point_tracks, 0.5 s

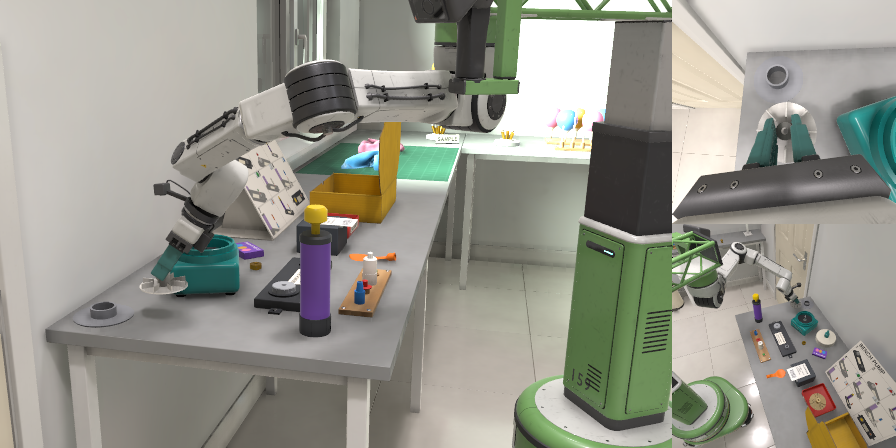R -337 88 1362, -57 79 22, 2 -26 97, 23. Base. Camera 537, 1 -97 -26
0: (193.9, 219.6, 1.335)
1: (158.5, 271.9, 1.341)
2: (164.2, 265.0, 1.382)
base: (0.000, 0.000, 0.000)

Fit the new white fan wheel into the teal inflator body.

0: (213.7, 173.3, 1.396)
1: (181.8, 221.0, 1.423)
2: (185.5, 218.5, 1.442)
